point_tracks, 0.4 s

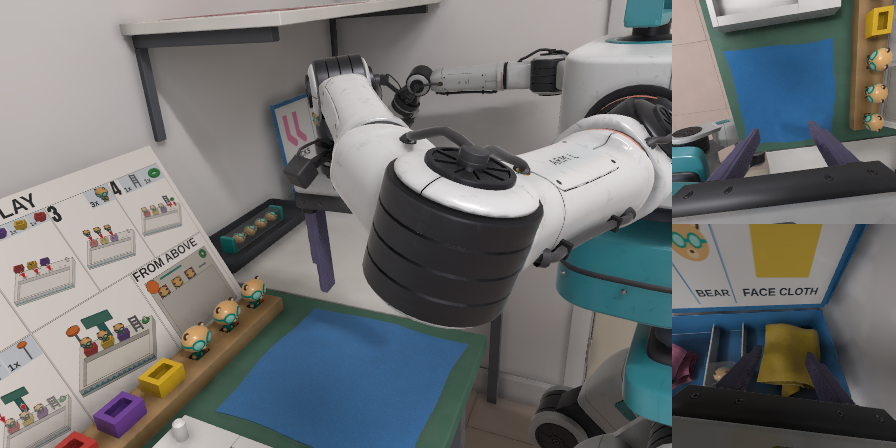R 103 -203 1453, -41 59 70, 65 -35 67, 80. L 33 81 665, 11 88 46, -89 -11 44, 90. Base. Camera 459, -8 -91 -40
0: (392.1, 120.4, 1.369)
1: (360.6, 155.8, 1.419)
2: (381.9, 146.7, 1.487)
10: (351.5, 202.4, 0.610)
11: (323.4, 278.7, 0.689)
12: (400.9, 292.8, 0.641)
base: (0.000, 0.000, 0.000)

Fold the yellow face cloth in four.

0: (390.7, 95.7, 1.329)
1: (357.3, 132.3, 1.372)
2: (375.5, 124.4, 1.443)
10: (351.9, 202.4, 0.609)
11: (323.6, 278.6, 0.689)
12: (401.2, 293.0, 0.641)
